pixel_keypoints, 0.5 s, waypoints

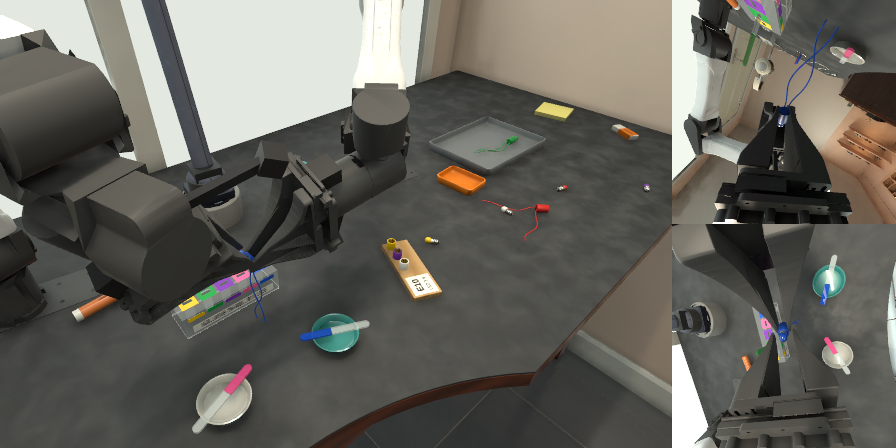R -104 33 453, 23 40 89, 58 68 -46, 23. L -92 41 480, -82 48 -30, 57 67 -47, 13. Camera 447, 0 -79 -61

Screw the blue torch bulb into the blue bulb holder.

R334460473390518480411558480 L504476498424562504414542494
